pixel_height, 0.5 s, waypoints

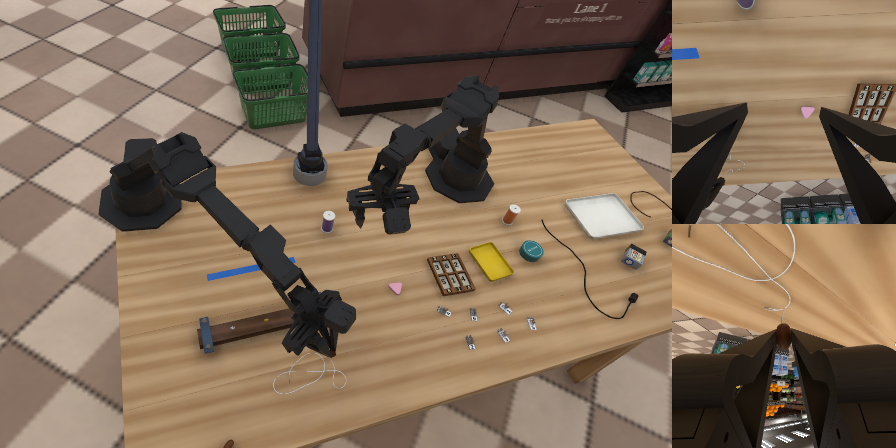R 99 889 387, 49 80 -34, 55 2 84, 12. L 189 792 657, 3 100 2, 98 -3 20, 66. Camera 973, 9 77 63, 99 -12 0

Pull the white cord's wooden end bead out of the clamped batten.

R333356023509493513490 L375223182
